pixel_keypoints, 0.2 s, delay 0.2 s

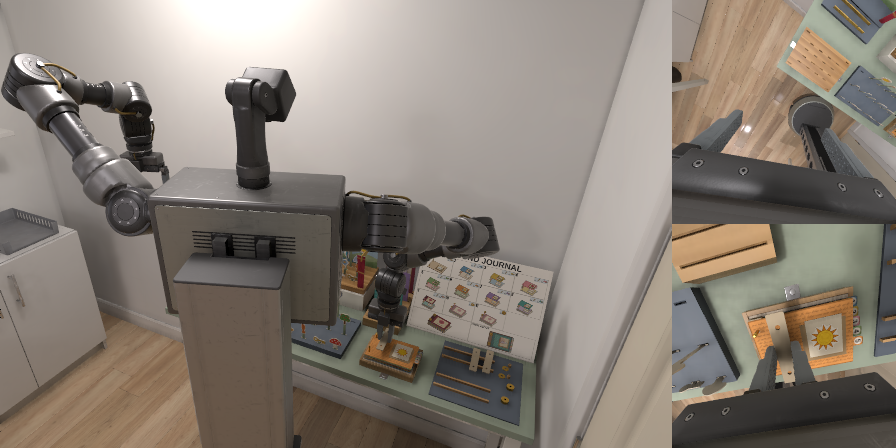R 156 358 1343, -3 89 45, 91 20 -35, 21. L -571 -98 1286, -3 89 45, 100 6 -6, 110. Base. Camera 1797, 3 -89 -45

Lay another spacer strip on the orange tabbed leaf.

R544621500537663499546668501 L306394500 B500500500
